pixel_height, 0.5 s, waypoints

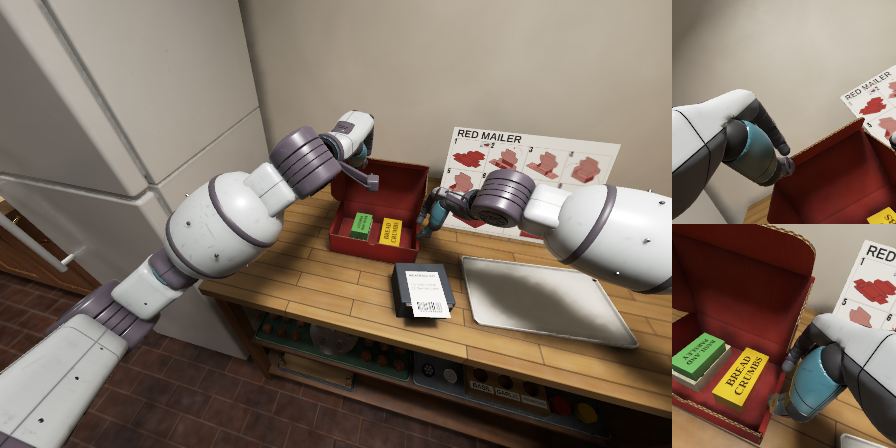R 235 498 501, -32 95 7, 19 -1 98, 23, tips 24 27 153, 22 87 154, 9 54 92. L 65 305 541, 27 78 56, -27 62 -73, 0, tips 22 -45 153, 24 -71 155, 9 -55 82. Base. Head -2 44. Camera 592, 0 70 72, 100 0 0

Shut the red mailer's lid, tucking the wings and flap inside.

R418230074501500499502t498499501i499502501m500500500 L352149285472532497530t500522501i497478500m500499508 B500500500
